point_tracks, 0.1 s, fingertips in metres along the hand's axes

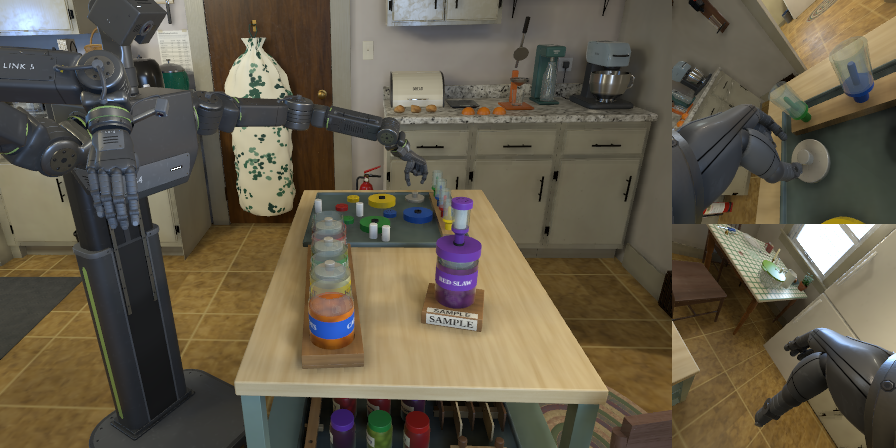R -305 -24 739, 3 92 39, 32 37 -87, 81, tips 13 -10 103, 18 89 104, 3 90 105, -11 90 102, -24 88 86. L 264 -140 1630, 3 92 40, -93 17 -32, 23, tips 13 -15 104, 13 -64 105, 5 -37 63, -8 -34 55, -18 -33 50. Base. Camera 1447, -2 -92 -39
0: (115.2, 127.5, 0.691)
1: (132.9, 196.4, 0.783)
2: (129.9, 219.1, 0.695)
3 thumb: (0.013, -0.010, 0.103)
4 index: (0.018, 0.089, 0.104)
5 middle: (0.003, 0.090, 0.105)
6 ring: (-0.011, 0.090, 0.102)
7 little: (-0.024, 0.088, 0.086)
10: (416.1, 145.4, 1.582)
11: (408.9, 181.7, 1.624)
12: (420.3, 180.0, 1.637)
13 thumb: (0.013, -0.015, 0.104)
14 index: (0.013, -0.064, 0.105)
15 middle: (0.005, -0.037, 0.063)
16 ring: (-0.008, -0.034, 0.055)
17 little: (-0.018, -0.033, 0.050)
base: (0.000, 0.000, 0.000)

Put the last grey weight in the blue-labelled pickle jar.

0: (115.1, 127.5, 0.691)
1: (132.8, 196.3, 0.783)
2: (129.8, 219.0, 0.695)
10: (415.9, 148.3, 1.586)
11: (408.9, 184.5, 1.627)
12: (420.1, 182.6, 1.641)
17 little: (-0.018, -0.032, 0.049)
